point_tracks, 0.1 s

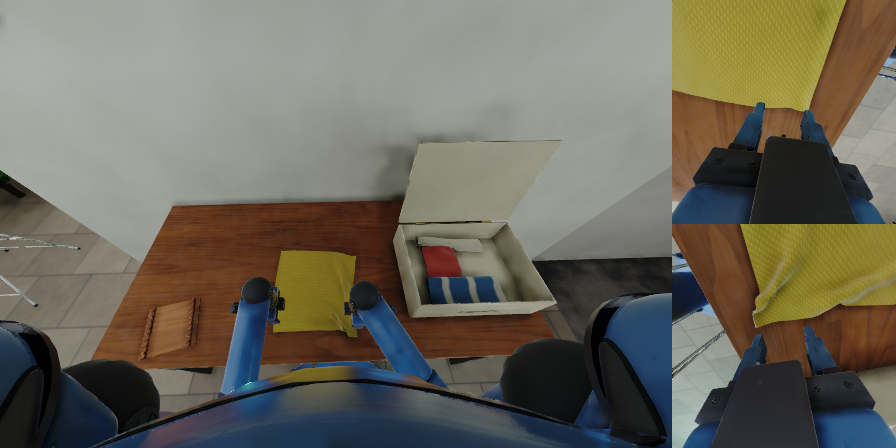R 70 307 752, -1 56 83, -1 -83 56, 56. L -205 300 766, 0 56 83, 4 83 -56, 53. Base. Camera 873, 0 -60 -80
0: (359.3, 305.4, 0.652)
1: (356.6, 326.8, 0.730)
2: (355.1, 302.9, 0.773)
10: (266.2, 301.3, 0.667)
11: (273.9, 322.4, 0.745)
12: (276.3, 299.9, 0.787)
base: (0.000, 0.000, 0.000)

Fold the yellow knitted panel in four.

0: (358.7, 292.2, 0.667)
1: (356.0, 314.8, 0.745)
2: (354.9, 292.1, 0.788)
10: (266.8, 289.3, 0.685)
11: (274.0, 311.4, 0.763)
12: (276.6, 290.1, 0.805)
